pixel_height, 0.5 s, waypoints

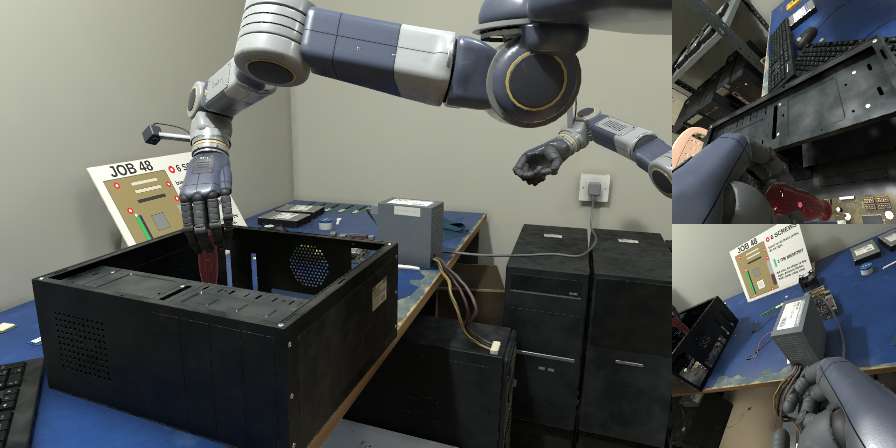R 463 194 1226, -31 49 -81, -86 22 46, 7, tips 17 31 106, 18 63 108, 6 44 74, -10 40 66, -21 39 59. L -213 223 817, 7 100 3, 2 -3 100, 23, tips 16 -29 124, 22 -66 125, 4 -67 125, -13 -62 121, -28 -65 109. Base. Camera 411, 0 24 97, 100 2 0

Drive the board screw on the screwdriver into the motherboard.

R536176218500500500501i499501500m500500500r500500500l500500500 L205243185500500500485t503463483i498522492m501517492r500500500l500499500 B500500500
